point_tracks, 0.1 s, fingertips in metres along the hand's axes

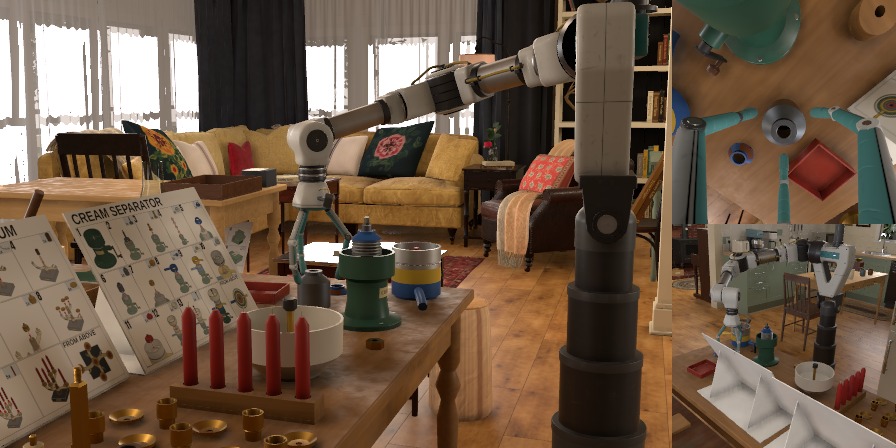R -49 109 1854, 1 99 15, -100 0 8, 91, tips 0 -52 199, 45 26 200, -45 26 200. Base. Camera 457, -1 -99 -15
0: (311.8, 218.5, 1.836)
1: (338.1, 273.6, 1.850)
2: (287.1, 273.1, 1.859)
3 thumb: (0.000, -0.052, 0.199)
4 index: (0.045, 0.026, 0.200)
5 middle: (-0.045, 0.026, 0.200)
base: (0.000, 0.000, 0.000)

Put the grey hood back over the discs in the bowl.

0: (312.2, 229.8, 1.840)
1: (338.3, 284.8, 1.854)
2: (287.3, 284.1, 1.863)
3 thumb: (0.000, -0.051, 0.199)
4 index: (0.044, 0.025, 0.200)
